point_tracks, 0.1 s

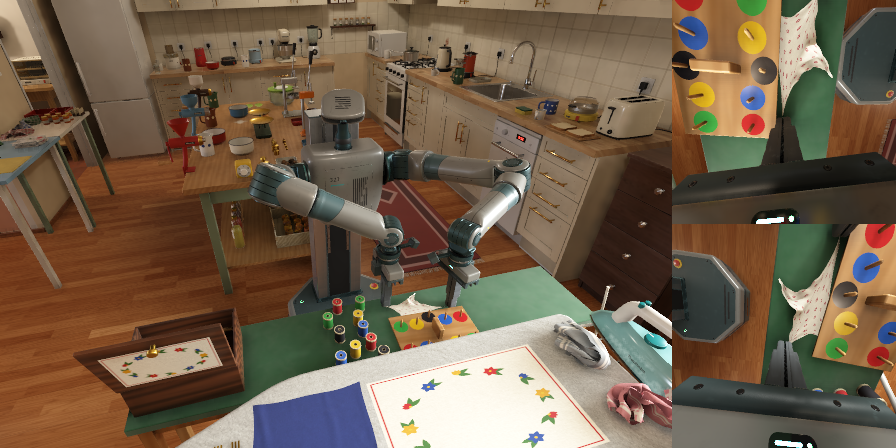R 153 239 1130, 3 84 53, 25 51 -82, 2. L 356 241 1128, 3 84 55, -39 -49 78, 2. Base. Camera 1633, -3 -84 -54
0: (386.1, 270.0, 1.066)
1: (383.1, 297.7, 1.139)
2: (385.7, 302.5, 1.122)
10: (455.9, 271.5, 1.062)
11: (447.9, 298.8, 1.137)
12: (452.4, 303.4, 1.120)
base: (0.000, 0.000, 0.000)

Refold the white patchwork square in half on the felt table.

0: (386.1, 270.0, 1.066)
1: (383.1, 297.9, 1.139)
2: (385.5, 302.4, 1.122)
10: (454.8, 270.7, 1.064)
11: (447.3, 298.3, 1.137)
12: (451.4, 302.5, 1.122)
